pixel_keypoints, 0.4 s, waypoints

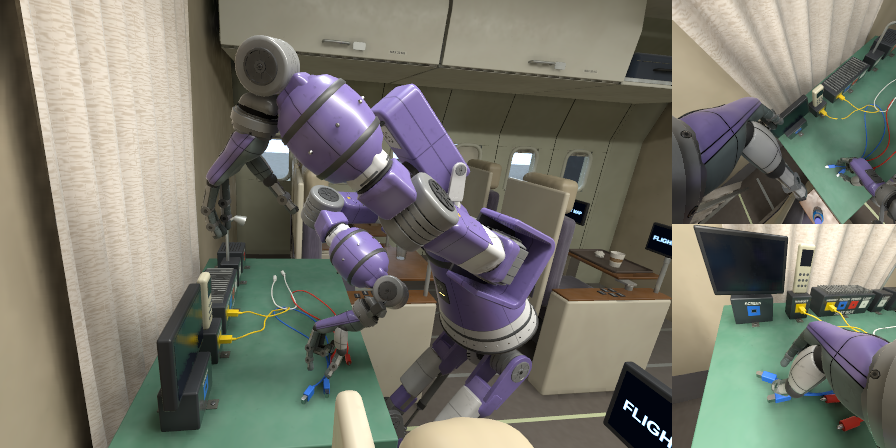R -34 308 742, -28 95 -15, -91 -21 37, 14, tips 15 26 125, 15 67 126, 7 43 74, -10 40 66. L -126 -12 549, 29 87 40, 95 -24 -19, 96, tips 15 12 123, 21 -106 124, 4 -106 125, -13 -107 122. Base. Camera 569, 6 -96 -29

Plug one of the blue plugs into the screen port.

R491654496479740498468732495t500503500i500498500m500500500r500500500 L389379500
